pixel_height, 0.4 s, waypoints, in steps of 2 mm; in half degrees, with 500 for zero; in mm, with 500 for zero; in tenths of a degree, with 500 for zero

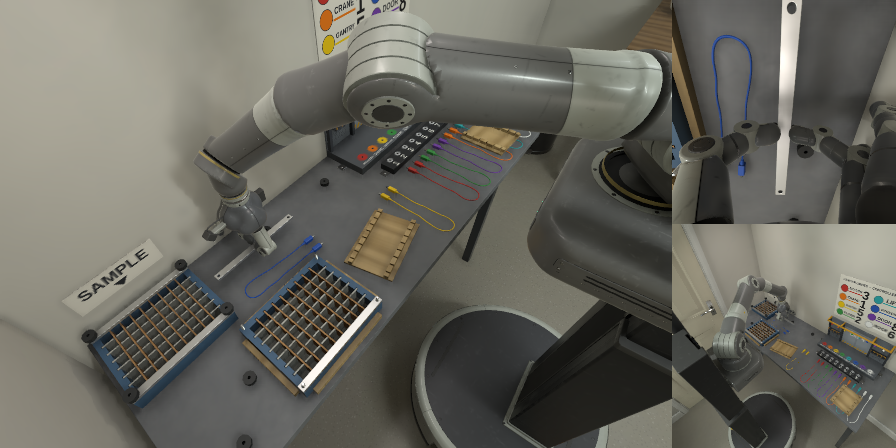R -257 710 534, -2 100 2, -75 -3 66, 8, tips 0 -16 158, 30 107 170, 0 16 159, -30 108 169. Base. Camera 1556, -6 77 64, 100 7 0

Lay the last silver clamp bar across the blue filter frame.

R253240441500499500492t500510494i500497502m500483491r500495502 B500500501
